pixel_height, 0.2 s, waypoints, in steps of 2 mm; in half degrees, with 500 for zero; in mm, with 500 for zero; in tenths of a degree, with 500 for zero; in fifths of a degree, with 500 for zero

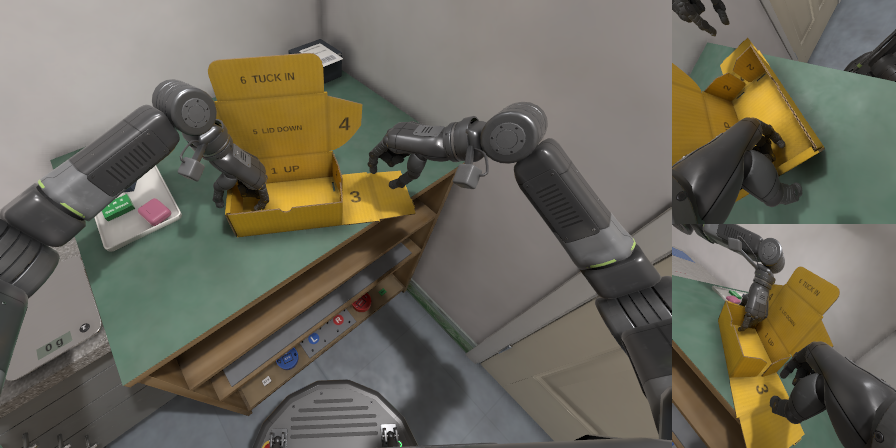R 87 421 409, -32 94 12, -78 -33 53, 17, tips 15 24 124, 16 68 125, 6 43 74, -10 41 65, -21 39 59. L -200 496 400, -36 93 -5, -92 -36 -15, 39, tips 15 -8 124, 15 -81 125, 6 -44 75, -10 -40 66, -21 -39 60. Base. Head -2 52. Camera 1365, -1 82 58, 100 1 0

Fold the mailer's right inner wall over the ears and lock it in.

R399187459512493526492t500504499i500497500m500501500r500500501l500500500 L241208429499500502517t500500500i498465493m500500500l500500499 B500500500
